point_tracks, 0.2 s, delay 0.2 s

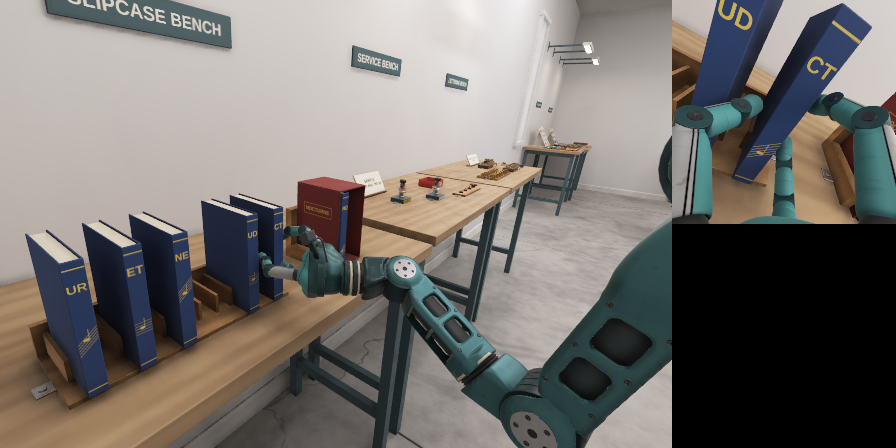R -115 57 667, -79 -24 57, 61 -22 76, 47, tips 0 -32 153, 28 16 153, -27 16 152. Base. Camera 377, 5 -95 -32
0: (323.5, 271.7, 0.599)
1: (262.7, 257.3, 0.642)
2: (288.3, 247.3, 0.692)
3: (0.000, -0.032, 0.153)
4: (0.028, 0.016, 0.153)
5: (-0.027, 0.016, 0.152)
base: (0.000, 0.000, 0.000)

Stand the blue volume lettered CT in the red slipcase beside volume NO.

0: (323.6, 271.7, 0.599)
1: (266.7, 255.8, 0.649)
2: (284.9, 248.7, 0.685)
3: (0.000, -0.007, 0.147)
4: (0.031, 0.017, 0.153)
5: (-0.030, 0.018, 0.152)
